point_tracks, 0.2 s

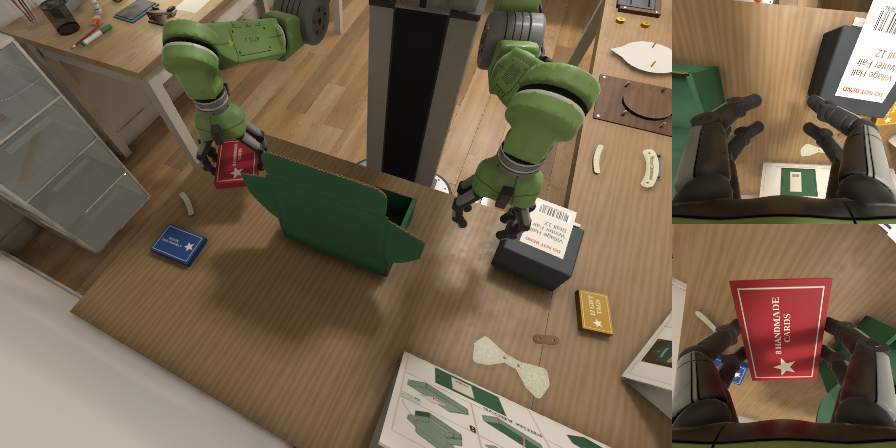R -212 -136 753, 5 52 86, 100 -10 0, 84, tips 19 -52 147, 18 49 147, -18 49 147, -18 -51 147. L 264 -8 620, 6 52 85, 92 31 -25, 50, tips 18 33 147, 18 -33 147, -18 -33 147, -18 32 146. Base. Camera 1463, -6 -52 -85
0: (218.5, 117.0, 0.650)
1: (213.0, 162.4, 0.753)
2: (261.1, 157.8, 0.753)
3: (0.019, -0.052, 0.147)
4: (0.018, 0.049, 0.147)
5: (-0.018, 0.049, 0.147)
6: (-0.018, -0.051, 0.147)
10: (508.0, 175.5, 0.518)
11: (504.0, 224.7, 0.611)
12: (463.7, 212.6, 0.629)
13: (0.018, 0.033, 0.147)
14: (0.018, -0.033, 0.147)
15: (-0.018, -0.033, 0.147)
16: (-0.018, 0.032, 0.146)
base: (0.000, 0.000, 0.000)

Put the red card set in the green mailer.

0: (246.1, 121.6, 0.639)
1: (241.4, 164.5, 0.745)
2: (282.5, 165.2, 0.737)
3: (0.019, -0.043, 0.148)
4: (0.018, 0.033, 0.146)
5: (-0.018, 0.033, 0.147)
6: (-0.018, -0.031, 0.146)
10: (507.9, 175.5, 0.518)
11: (503.9, 224.7, 0.611)
12: (463.7, 212.7, 0.629)
13: (0.018, 0.032, 0.147)
14: (0.018, -0.033, 0.146)
16: (-0.018, 0.032, 0.147)
